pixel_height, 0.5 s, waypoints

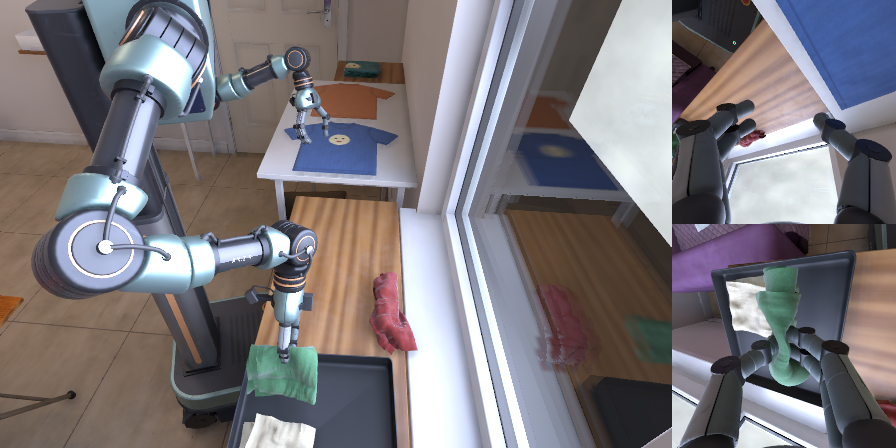R -93 693 402, -8 92 -38, 4 39 92, 1, tips 0 -11 146, 12 6 148, -12 8 147. L -59 604 1120, 22 92 -33, 72 7 69, 65, tips 0 42 145, 12 -40 146, -12 -40 146. Base. Camera 846, 1 66 75, 100 -1 0

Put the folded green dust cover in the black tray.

R277397123504502509499t500526486i500478488m500481490 L315135242500500500499t500500500i500500500m500500500 B500500500
